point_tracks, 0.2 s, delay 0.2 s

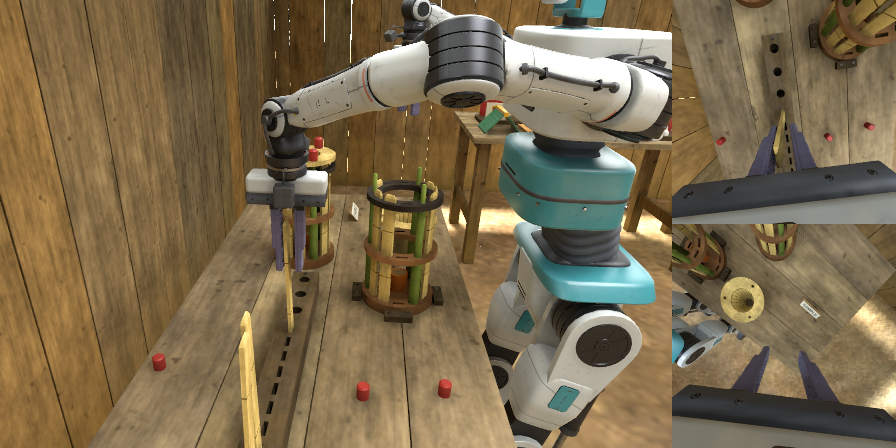R 204 -326 1360, -2 91 41, -44 -38 81, 54. L -82 68 853, -2 91 42, 100 4 -6, 22. Base. Camera 608, 2 -91 -41
0: (410.8, 63.5, 1.311)
1: (414.8, 110.4, 1.330)
2: (400.1, 105.6, 1.390)
10: (286.9, 198.6, 0.803)
11: (300.6, 262.0, 0.852)
12: (276.9, 260.8, 0.855)
base: (0.000, 0.000, 0.000)

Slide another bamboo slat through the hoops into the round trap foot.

10: (286.4, 160.1, 0.780)
11: (300.5, 227.9, 0.827)
12: (276.1, 226.8, 0.830)
